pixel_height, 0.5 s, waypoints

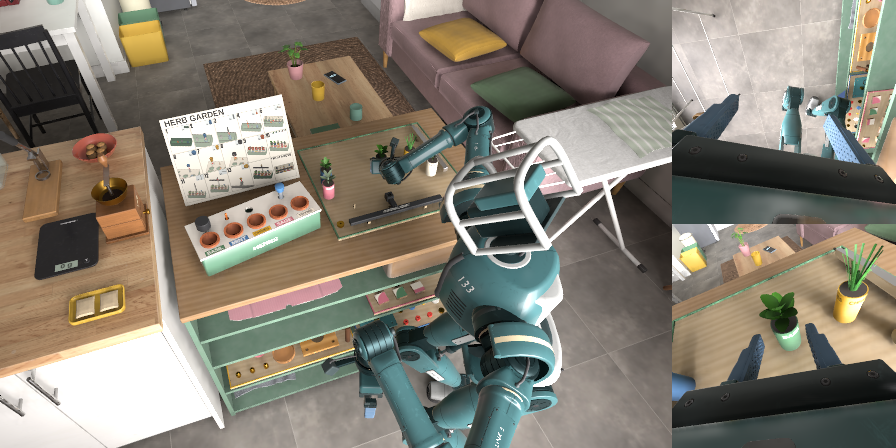R 150 1085 1271, -6 50 87, 100 0 7, 54. L 56 996 413, 0 100 0, 3 0 100, 110. Base. Camera 1174, -1 75 67, 100 2 0

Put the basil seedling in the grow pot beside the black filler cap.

R380157069499500500500 L368385178 B500500500
